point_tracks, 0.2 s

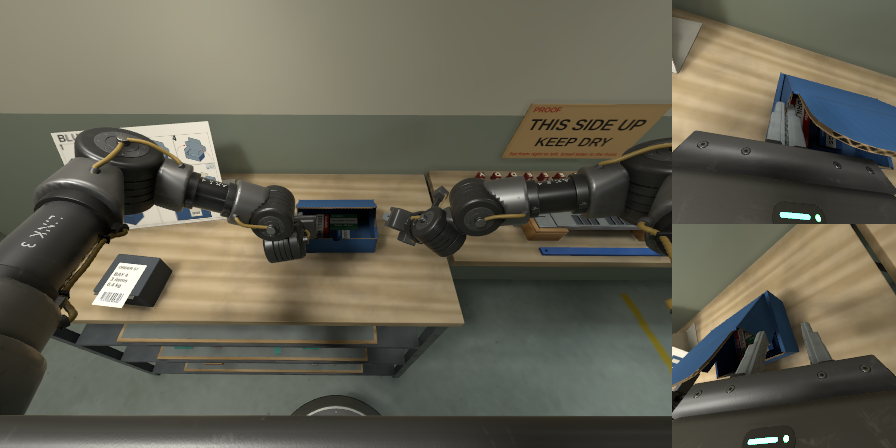R 158 -10 728, -17 -12 98, 93 32 20, 48. L -103 -19 760, 0 -28 96, 100 -3 -1, 2. Base. Head 0 52. Camera 712, 0 -62 -79
0: (416.4, 225.0, 0.610)
1: (384.0, 215.1, 0.721)
2: (406.8, 223.4, 0.734)
10: (290.9, 229.2, 0.645)
11: (301.4, 215.8, 0.760)
12: (293.5, 216.1, 0.760)
base: (0.000, 0.000, 0.000)
head: (0.001, 0.907)

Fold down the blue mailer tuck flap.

0: (428.1, 217.8, 0.617)
1: (387.2, 209.4, 0.717)
2: (406.0, 225.4, 0.740)
10: (290.8, 229.2, 0.645)
11: (301.1, 215.9, 0.760)
12: (293.8, 216.1, 0.760)
